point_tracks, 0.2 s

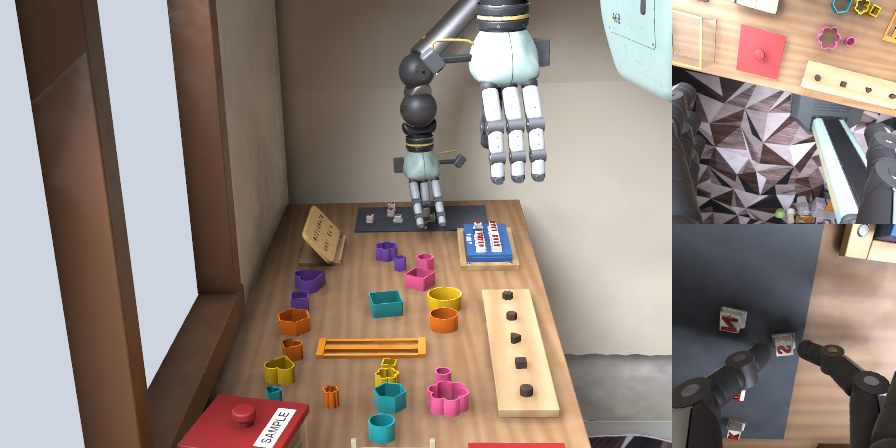R 187 -18 2110, 6 96 29, 11 28 -95, 20, tips 0 -20 144, 23 100 132, 0 18 146, -23 101 131. L 198 -86 1165, 5 94 33, -8 -33 94, 126, tips 0 76 145, 23 -74 147, 0 -74 147, -23 -74 147. Base. Camera 726, -5 -94 -33
0: (419.6, 160.4, 2.075)
1: (420.0, 212.1, 2.129)
2: (423.5, 217.1, 2.091)
3: (0.000, -0.020, 0.144)
4: (0.023, 0.100, 0.132)
5: (0.000, 0.018, 0.146)
6: (-0.023, 0.101, 0.131)
10: (501.9, 50.0, 1.125)
11: (487.5, 135.7, 1.234)
12: (516.9, 167.7, 1.096)
13: (0.000, 0.076, 0.145)
14: (0.023, -0.074, 0.147)
15: (0.000, -0.074, 0.147)
16: (-0.023, -0.074, 0.147)
base: (0.000, 0.000, 0.000)

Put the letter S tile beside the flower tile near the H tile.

0: (419.9, 162.2, 2.077)
1: (420.4, 214.1, 2.128)
2: (423.5, 218.6, 2.095)
3: (0.000, -0.017, 0.144)
4: (0.023, 0.103, 0.129)
5: (0.000, 0.014, 0.146)
6: (-0.023, 0.103, 0.129)
10: (502.1, 49.9, 1.125)
11: (487.8, 135.6, 1.233)
12: (517.2, 167.7, 1.096)
